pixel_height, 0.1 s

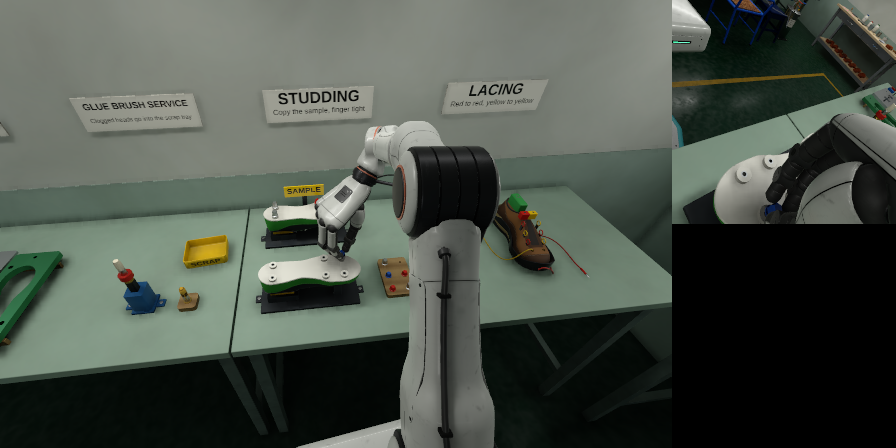R 17 609 581, 0 100 0, -82 0 -58, 4, tips 21 56 176, 34 84 177, 9 78 178, -14 58 86, -30 57 77. Base. Camera 761, 0 67 75, 100 0 0

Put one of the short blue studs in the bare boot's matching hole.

R341248149500500500496t499503499i500500500m500497499r500500500l500500500 B500500500
